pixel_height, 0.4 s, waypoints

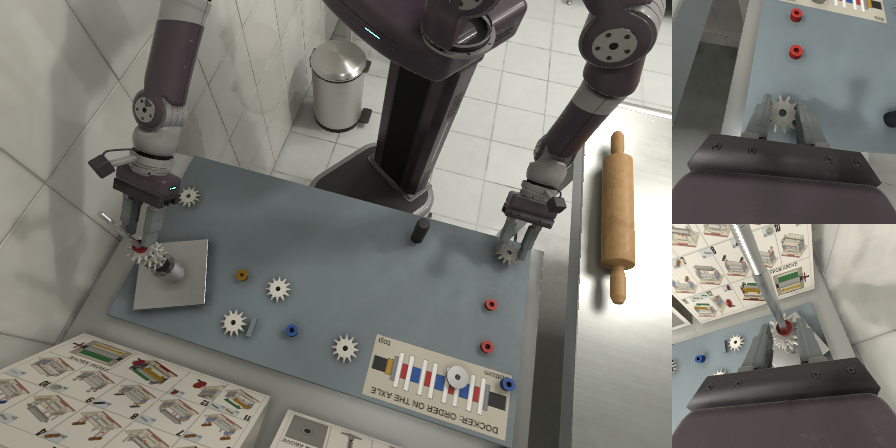R -349 640 280, -31 67 -67, -91 0 42, 35. L 392 798 311, -25 67 -70, -94 1 34, 35. Base. Camera 849, 1 91 42, 100 -1 0

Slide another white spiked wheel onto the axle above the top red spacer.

R150210208500496500500 L508246088500505501496 B500500500
